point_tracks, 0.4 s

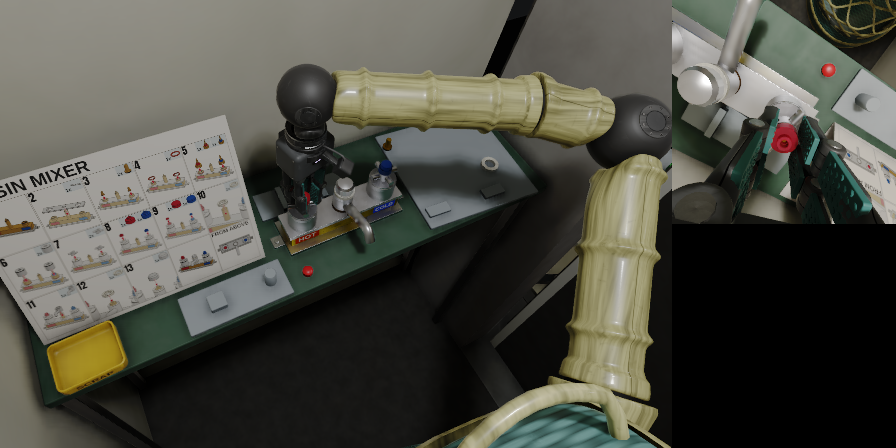R -59 -53 864, -8 54 84, -73 53 -42, 22. Base. Camera 832, 8 -54 -84
0: (304.1, 148.6, 0.763)
1: (310.9, 187.5, 0.873)
2: (293.1, 199.4, 0.855)
base: (0.000, 0.000, 0.000)

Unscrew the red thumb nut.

0: (305.0, 145.9, 0.759)
1: (308.3, 186.2, 0.867)
2: (296.2, 196.7, 0.852)
base: (0.000, 0.000, -0.001)
